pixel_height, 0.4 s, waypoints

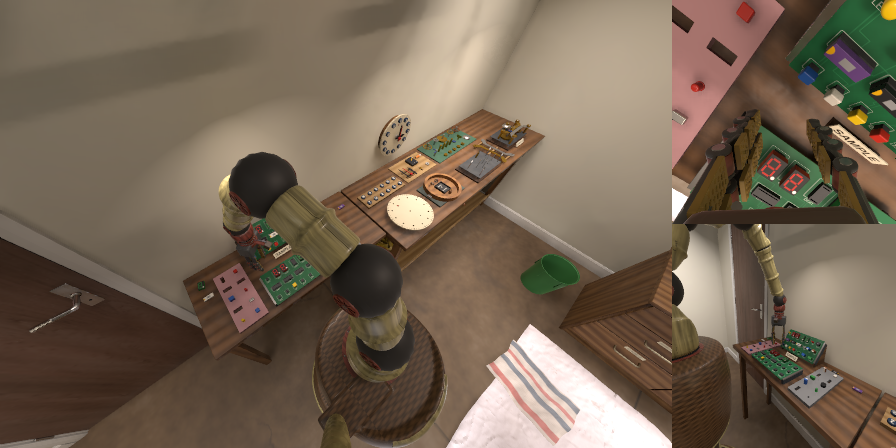R -320 868 438, 1 100 1, 18 -1 98, 48. Base. Camera 959, 0 81 59, 100 0 0

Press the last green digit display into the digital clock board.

R234267090500447501500 B500500500
